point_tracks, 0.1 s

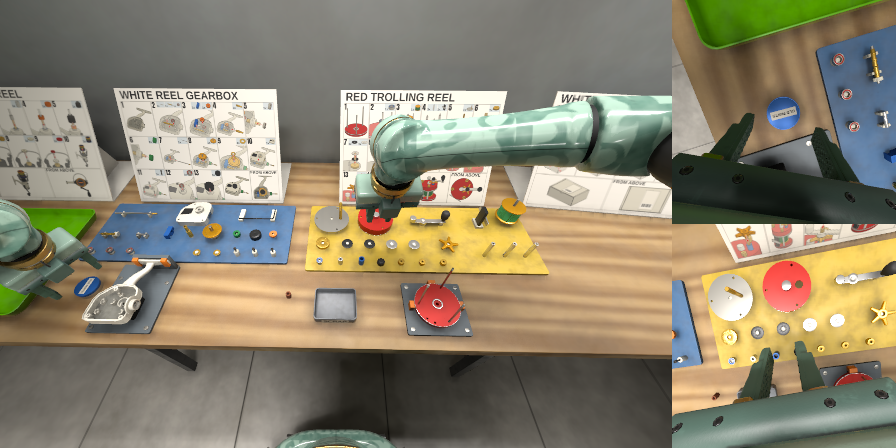R 90 -17 559, -1 42 91, 100 -4 3, 28. L -548 114 560, -22 52 83, 51 -66 55, 71. Base. Head 0 50. Camera 565, 0 -64 -76
0: (388.7, 182.5, 0.450)
1: (366.5, 215.2, 0.558)
2: (389.1, 214.3, 0.560)
10: (32.4, 253.1, 0.460)
11: (95.5, 261.4, 0.585)
12: (50.0, 294.9, 0.535)
base: (0.000, 0.000, 0.000)
head: (0.001, 0.871)

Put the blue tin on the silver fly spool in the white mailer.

0: (388.4, 182.4, 0.451)
1: (366.3, 215.0, 0.559)
2: (388.9, 214.2, 0.560)
10: (46.6, 263.2, 0.492)
11: (103.7, 268.9, 0.616)
12: (61.3, 301.2, 0.566)
head: (0.004, 0.870)
